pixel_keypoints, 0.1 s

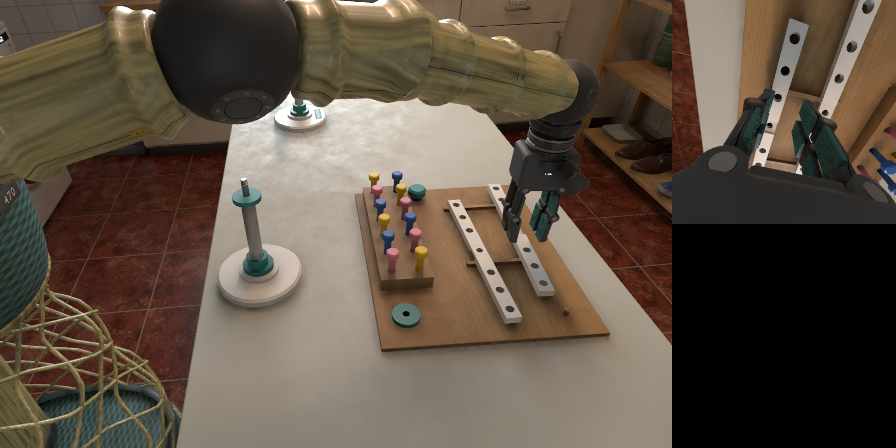R 316 1 789, 2 79 62, -100 2 0, 36. Base. Camera 573, -2 -79 -62

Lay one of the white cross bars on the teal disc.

R708416513707506511674508512 B500500500
